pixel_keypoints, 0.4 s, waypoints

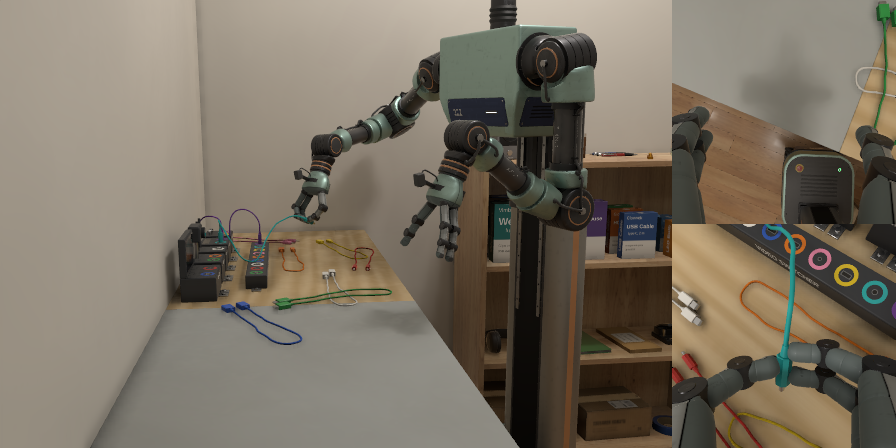R -83 -5 1898, -24 94 -23, -70 -1 72, 5, tips 0 -11 128, 12 11 130, -12 10 130. L 179 44 1359, -36 93 -1, -42 -15 90, 126, tips 0 75 145, 12 -74 147, -12 -74 147. Base. Camera 1228, -1 -99 -17

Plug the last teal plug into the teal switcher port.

R467446521446490509442489506t500518487i500484490m500483489 L608448500569522500608541500 B500500500
